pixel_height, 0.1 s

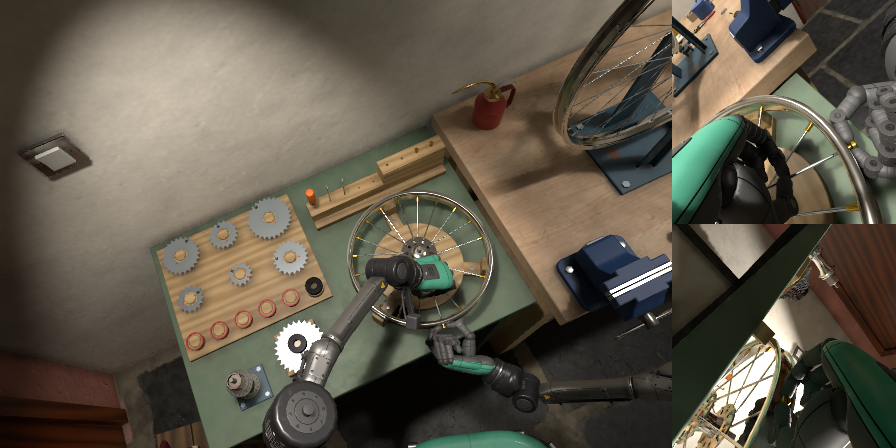R 105 1102 233, -33 -20 92, -94 1 -34, 0, tips 18 35 106, 19 55 107, 7 45 64, -10 42 58, -22 41 52. L 93 1101 296, -2 100 -3, -96 -3 -27, 0, tips 18 -39 106, 20 -52 108, 6 -44 64, -10 -42 58, -22 -41 52. Base. Camera 1181, -10 91 39, 99 11 0

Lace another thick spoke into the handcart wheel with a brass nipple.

R440319079499503501501t501503498i501496498m500500500r500499501l500499500 L432292081t501497499i500503498m500500500r500500500l500500500 B500500500
